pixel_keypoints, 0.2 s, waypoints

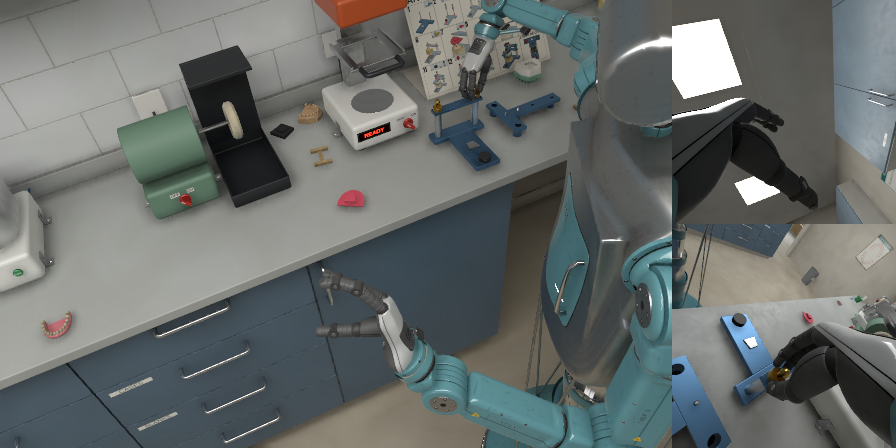R 366 -348 1514, 14 69 71, -70 57 -42, 21, tips 15 29 125, 24 65 126, 7 65 125. L -14 118 825, -98 -19 7, -10 74 67, 96, tips 15 12 123, 21 -106 124, 4 -106 125. Base. Camera 1899, -14 -69 -71

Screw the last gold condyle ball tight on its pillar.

R639239499641297498634306501t500502500i500499500m500499500 B500500500
